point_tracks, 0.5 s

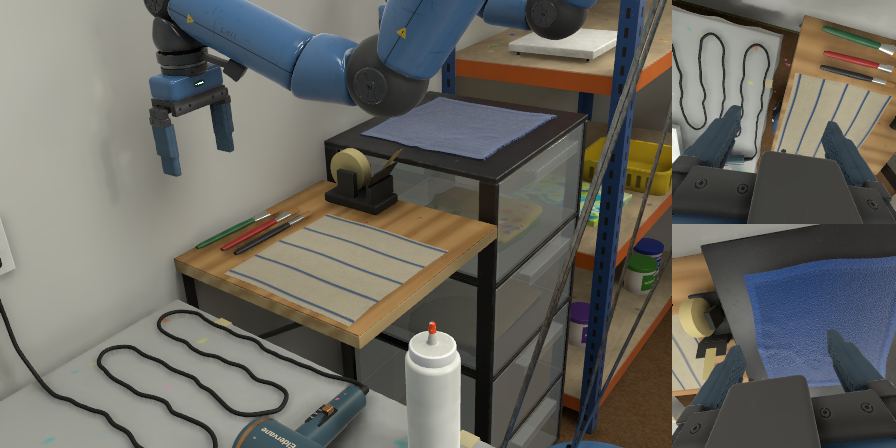R 133 -306 1405, 7 89 44, 60 -39 69, 94. L -198 -101 1045, 7 89 44, 60 -39 69, 94. Base. Camera 579, -7 -89 -44
0: (401.6, 1.7, 1.351)
1: (387.3, 72.6, 1.365)
2: (419.0, 58.3, 1.444)
10: (184.3, 71.4, 0.992)
11: (225.9, 140.8, 1.085)
12: (167.9, 166.6, 1.006)
base: (0.000, 0.000, 0.000)

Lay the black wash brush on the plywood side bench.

0: (411.3, 10.7, 1.309)
1: (401.0, 82.6, 1.328)
2: (418.3, 68.6, 1.404)
10: (196.8, 72.6, 1.016)
11: (236.2, 143.9, 1.095)
12: (181.4, 161.7, 1.044)
base: (0.000, 0.000, 0.001)
